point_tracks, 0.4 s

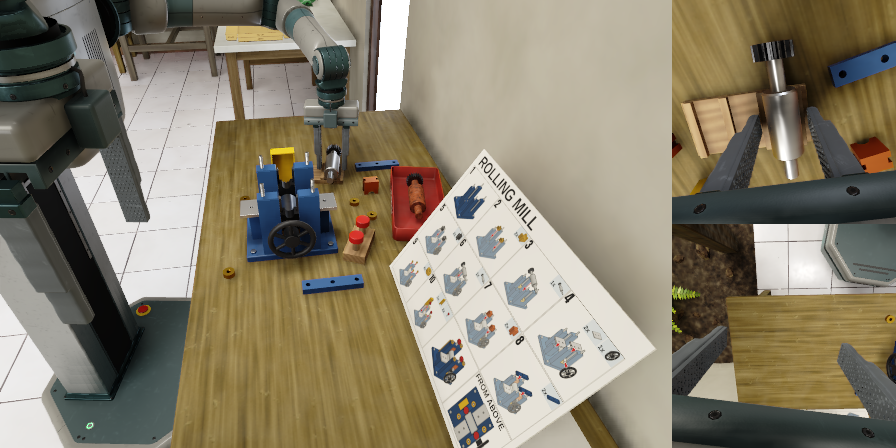R -219 29 425, 0 78 62, 2 -62 78, 128. L -11 -157 1146, 0 78 62, 100 4 -5, 53. Base. Camera 1424, 0 -79 -62
0: (59.6, 141.2, 0.350)
1: (70.5, 313.3, 0.367)
2: (136.2, 207.7, 0.483)
10: (330.7, 119.8, 1.072)
11: (345.0, 163.2, 1.145)
12: (316.9, 162.3, 1.148)
base: (0.000, 0.000, 0.000)

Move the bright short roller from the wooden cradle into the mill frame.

0: (59.3, 141.4, 0.350)
1: (70.3, 313.5, 0.367)
2: (136.0, 207.8, 0.483)
10: (330.5, 120.9, 1.074)
11: (339.9, 164.0, 1.147)
12: (321.8, 163.4, 1.150)
